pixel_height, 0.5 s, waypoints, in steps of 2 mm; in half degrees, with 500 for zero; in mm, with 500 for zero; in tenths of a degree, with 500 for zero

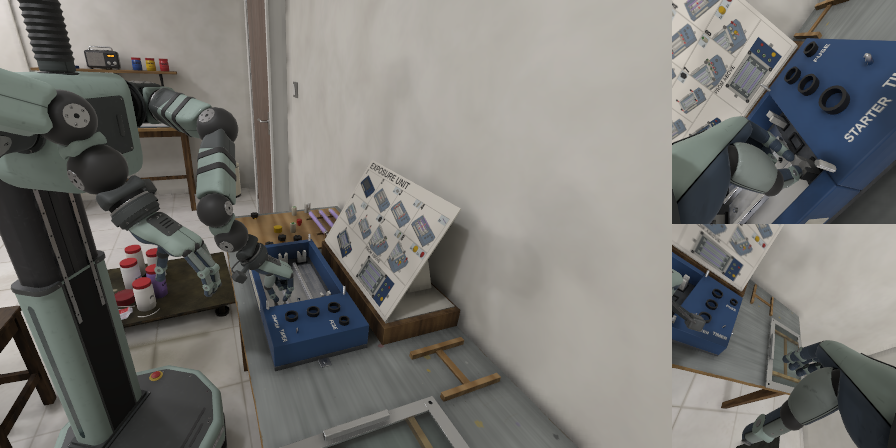R -225 318 464, 1 100 0, 99 -1 -16, 81, tips 13 -8 104, 18 87 105, 3 87 105, -11 87 102. L -115 513 684, 1 100 0, -94 1 -35, 1, tips 12 -30 103, 13 -50 105, 5 -36 63, -8 -34 56. Base. Camera 1376, 2 42 91, 100 -4 0

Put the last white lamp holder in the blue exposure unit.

R187279529500500500500t500500500i500500500m500501500r500500500 L281282443501497500525t501517501i499486500m499500500r500500501 B500500500
